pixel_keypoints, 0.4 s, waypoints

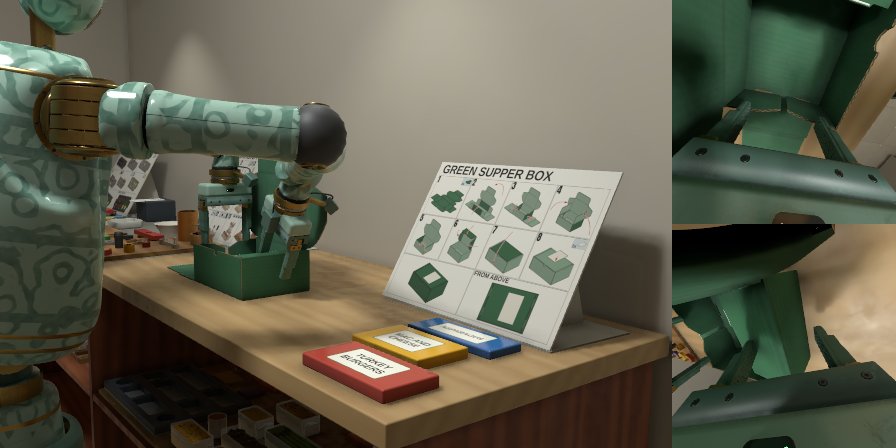R -121 71 1384, -26 84 48, 51 54 -67, 80. L -246 29 1555, 0 99 13, -81 7 -58, 89. Base. Camera 327, 0 -99 -13

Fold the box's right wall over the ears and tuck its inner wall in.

R443478524427554508451576500 L390445503367527501412522503 B500500500
